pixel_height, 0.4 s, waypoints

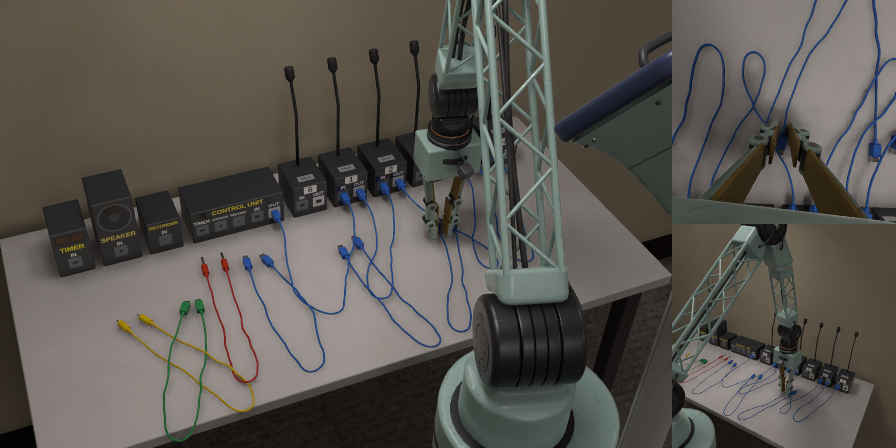R 232 1293 1490, 0 100 0, -96 0 -28, 21. Base. Camera 1317, 0 65 76, 100 0 0

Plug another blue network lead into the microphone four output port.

R437222024500500500500 B500500500
